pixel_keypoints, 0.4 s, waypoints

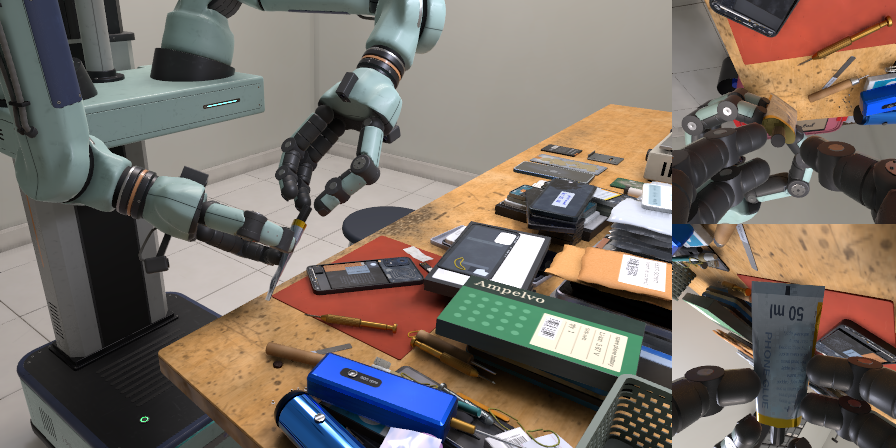R -58 29 690, 92 34 16, -21 11 97, 29, tips 0 -28 160, 15 25 160, -15 23 160. L -29 -37 693, -46 87 -20, 73 24 -64, 24, tips 0 24 177, 15 -22 178, -15 -23 178. Camera 399, 1 -91 -41

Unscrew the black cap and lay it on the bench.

R360483500454531511451534490t500511495i500492497m500491496 L514348497483473496459462496t500500500i500501500m500500500
